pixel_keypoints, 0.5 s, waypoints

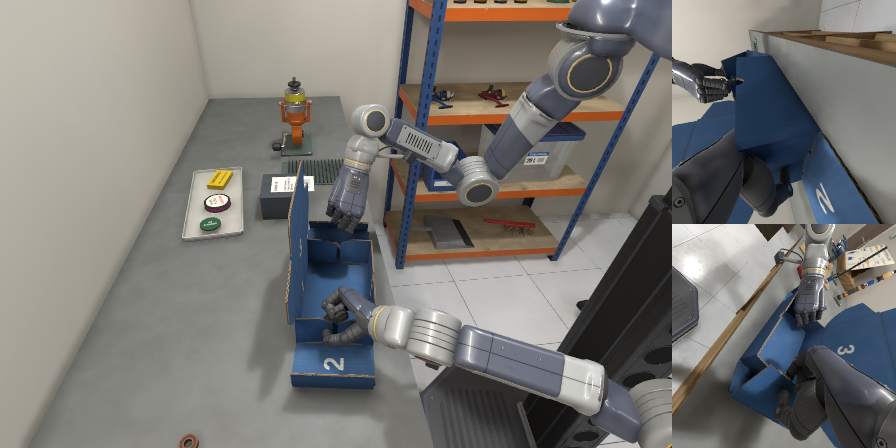R 20 7 847, -25 63 73, -11 74 -67, 0, tips 16 36 106, 19 51 109, 7 44 67, -9 40 59, -21 39 53. L -27 197 702, -83 46 32, 5 62 -78, 0, tips 15 -34 107, 20 -48 107, 7 -47 61, -10 -42 56, -22 -42 51. Base. Camera 616, 1 -79 -61

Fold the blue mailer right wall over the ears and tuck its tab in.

R523454488507502491506513491t503511496i502489492m500501496r499501498l500502498 L539623513484666513484654512t504486492i502510492m500501502r500500500l500500500
